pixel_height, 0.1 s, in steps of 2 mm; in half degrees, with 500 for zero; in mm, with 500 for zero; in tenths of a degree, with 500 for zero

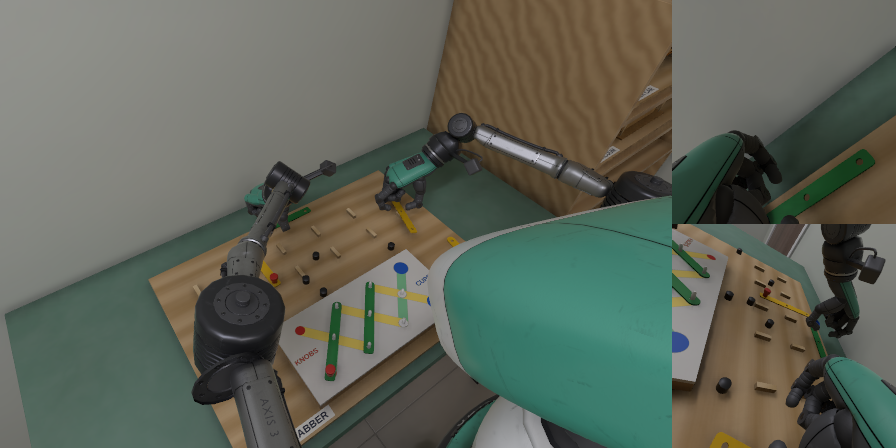R 149 649 653, -10 99 -11, -97 -12 -20, 20, tips 17 23 107, 17 71 108, 7 44 74, -10 40 66, -22 39 59. L -124 677 645, 0 100 0, 58 0 -82, 19, tips 17 -23 107, 17 -71 108, 7 -44 74, -10 -40 66, -22 -39 59. Base. Camera 1502, 1 73 68, 100 -2 0

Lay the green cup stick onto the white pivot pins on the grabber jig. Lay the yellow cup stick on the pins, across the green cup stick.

R399203418499496502499t500500500i500500500m500500500r500500500l501501500 L275219413500500500499t500500500m500500500r500500499l500500500 B500500500
